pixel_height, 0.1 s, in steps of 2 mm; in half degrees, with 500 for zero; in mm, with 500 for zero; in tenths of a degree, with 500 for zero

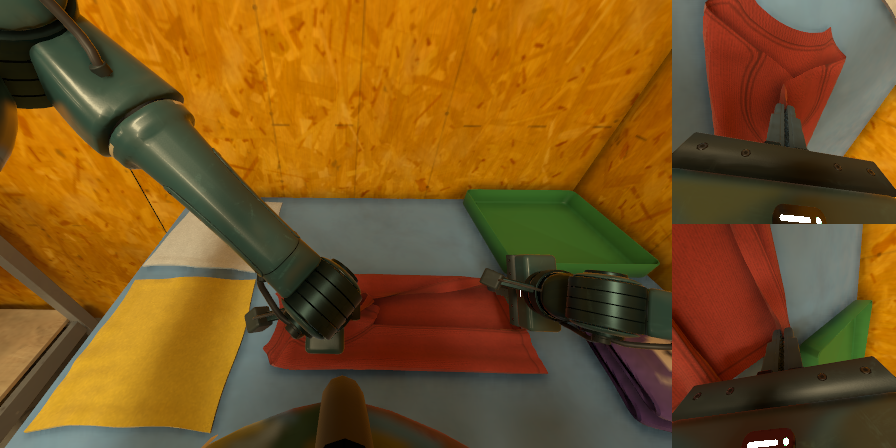R 307 415 307, 2 74 67, 2 -67 74, 3. L -12 404 242, 1 89 45, 2 -45 89, 3. Base. Camera 1244, 0 65 76, 100 0 0

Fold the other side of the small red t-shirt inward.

R495285414493500500515 L328314418498500500517 B500500500
